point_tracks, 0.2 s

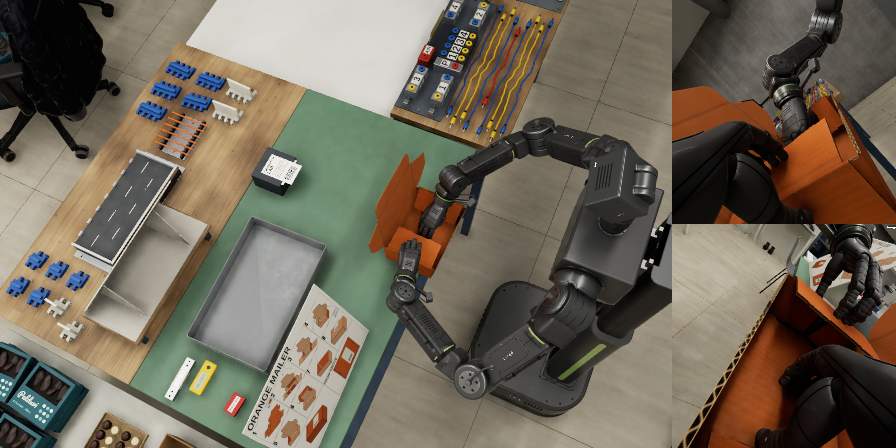R 314 19 1993, 8 43 90, -63 72 -28, 47, tips 14 11 104, 18 71 105, 4 70 105, -10 72 102, -23 73 92. L 241 97 1895, 19 -9 98, -16 98 13, 54, tips 12 -7 105, 17 -73 105, 3 -75 105, -10 -70 102, -23 -70 92. Base. Camera 1853, -8 -42 -91
0: (435.8, 212.2, 1.885)
1: (439.6, 221.4, 2.002)
2: (427.3, 236.6, 1.983)
3: (0.014, 0.011, 0.104)
4: (0.018, 0.071, 0.105)
5: (0.004, 0.070, 0.105)
6: (-0.010, 0.072, 0.102)
7: (-0.023, 0.073, 0.092)
10: (411.8, 261.0, 1.777)
11: (412.3, 266.8, 1.899)
12: (416.6, 242.9, 1.890)
13: (0.012, -0.007, 0.105)
14: (0.017, -0.073, 0.105)
15: (0.003, -0.075, 0.105)
16: (-0.010, -0.070, 0.102)
17: (-0.023, -0.070, 0.092)
base: (0.000, 0.000, 0.000)

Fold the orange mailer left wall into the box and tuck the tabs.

0: (436.0, 213.1, 1.896)
1: (440.1, 222.2, 2.014)
2: (427.2, 237.9, 1.993)
3: (0.013, 0.008, 0.105)
5: (0.004, 0.071, 0.105)
7: (-0.023, 0.074, 0.092)
10: (412.4, 253.3, 1.785)
11: (411.6, 266.8, 1.901)
12: (415.9, 244.0, 1.906)
13: (0.013, -0.006, 0.104)
14: (0.017, -0.067, 0.105)
15: (0.003, -0.070, 0.105)
16: (-0.010, -0.065, 0.102)
17: (-0.023, -0.065, 0.092)
